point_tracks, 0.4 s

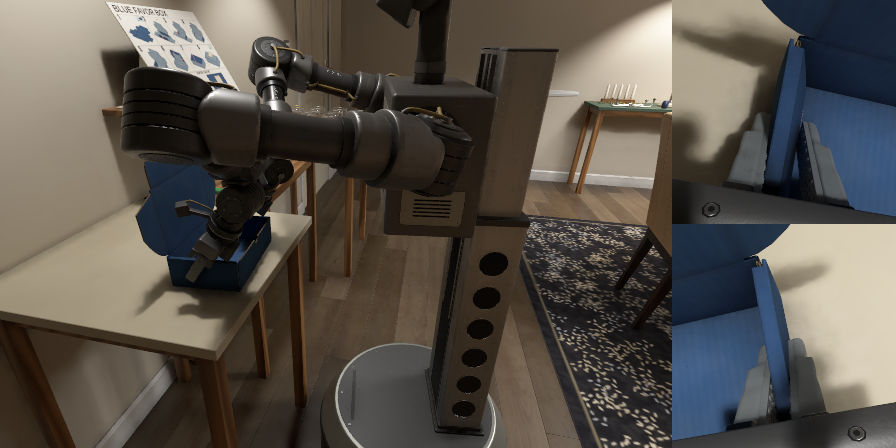R -261 6 1021, -56 71 42, 14 -42 90, 9. L -296 100 825, -57 70 44, 14 -44 88, 22. Base. Camera 1242, 1 -90 -43
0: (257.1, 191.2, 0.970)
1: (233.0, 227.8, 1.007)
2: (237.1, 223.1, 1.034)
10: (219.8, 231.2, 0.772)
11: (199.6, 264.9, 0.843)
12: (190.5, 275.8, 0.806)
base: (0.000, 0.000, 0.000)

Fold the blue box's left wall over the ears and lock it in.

0: (256.8, 193.3, 0.973)
1: (233.6, 229.1, 1.014)
2: (236.4, 225.7, 1.032)
10: (217.9, 230.2, 0.768)
11: (196.5, 266.8, 0.833)
12: (189.8, 274.5, 0.805)
base: (0.000, 0.000, 0.001)
